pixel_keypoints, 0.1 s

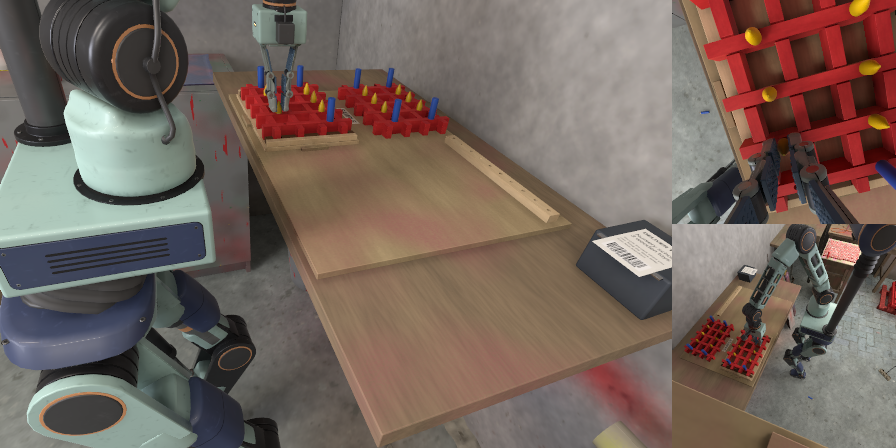R -123 -266 899, -9 80 59, 93 -15 34, 13. Base. Camera 1273, 10 -80 -59

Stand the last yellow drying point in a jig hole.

R443230503438318505447318500
